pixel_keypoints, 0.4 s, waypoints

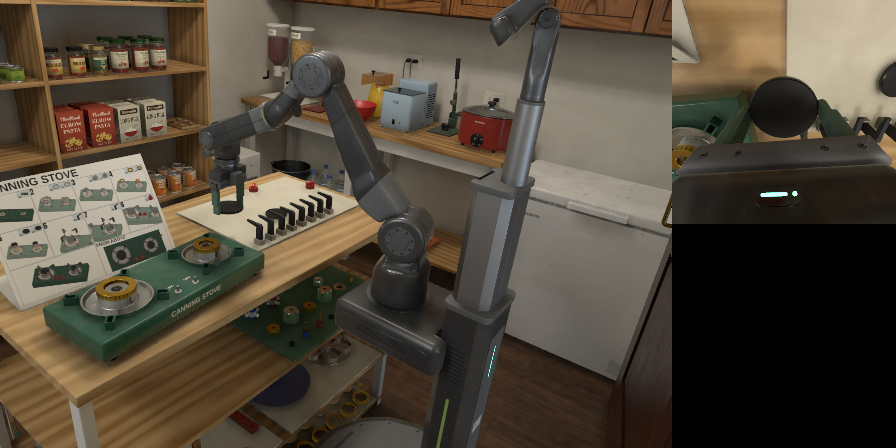R -321 -55 1536, -6 91 42, 54 -32 78, 86. Base. Camera 732, 7 -91 -42

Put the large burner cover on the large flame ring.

R362427406351497410378480409
